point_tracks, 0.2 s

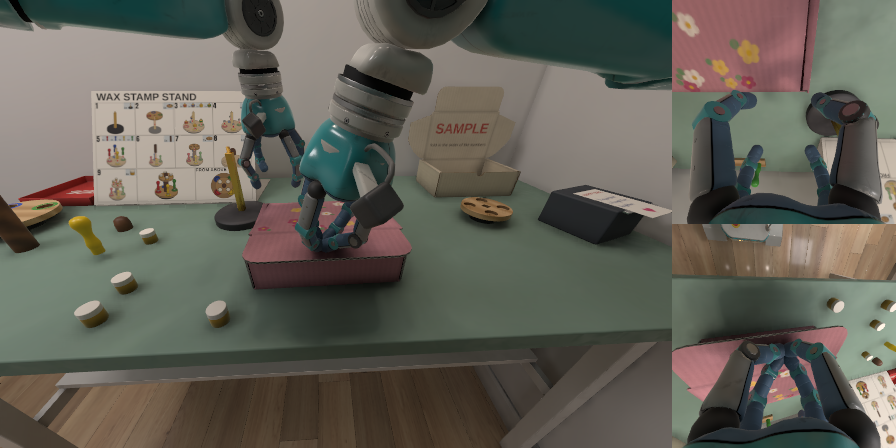R -15 18 254, -29 76 57, -73 -57 38, 0, tips 0 -6 120, 7 0 121, 0 6 121, -7 0 121. L -107 -95 416, 2 78 63, -66 48 -58, 79, tips 0 46 124, 46 0 123, 0 -46 123, -46 0 123. Base. Head -3 30. Camera 1108, 0 -87 -50
0: (358.7, 134.1, 0.185)
1: (327.7, 244.6, 0.250)
2: (315.2, 234.1, 0.258)
3: (0.000, -0.006, 0.120)
4: (0.007, 0.000, 0.121)
5: (0.000, 0.006, 0.121)
6: (-0.007, 0.000, 0.121)
10: (263.6, 99.0, 0.340)
11: (254.3, 181.8, 0.387)
12: (297.7, 163.2, 0.444)
13: (0.000, 0.046, 0.124)
14: (0.046, 0.000, 0.123)
15: (0.000, -0.046, 0.123)
16: (-0.046, 0.000, 0.123)
base: (0.000, 0.000, 0.000)
head: (-0.053, 0.524)

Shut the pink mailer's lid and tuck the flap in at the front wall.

0: (358.1, 156.7, 0.190)
1: (327.8, 259.1, 0.255)
2: (315.5, 248.4, 0.263)
3: (0.000, 0.021, 0.097)
4: (-0.031, 0.000, 0.081)
5: (0.000, -0.031, 0.081)
6: (0.030, 0.000, 0.081)
10: (294.8, 105.2, 0.354)
11: (281.6, 184.3, 0.400)
12: (320.2, 165.9, 0.458)
13: (0.000, 0.047, 0.124)
14: (0.047, 0.000, 0.123)
